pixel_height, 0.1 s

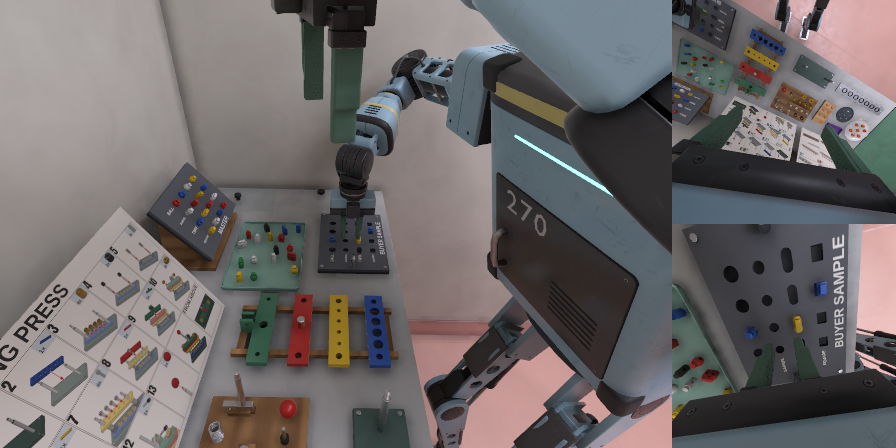R 52 577 766, 0 100 -1, 100 0 2, 28. L -7 109 348, 0 100 0, 25 0 -97, 110. Base. Camera 632, 1 58 81, 100 -2 0

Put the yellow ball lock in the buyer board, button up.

R334239053500496500500 L325104523
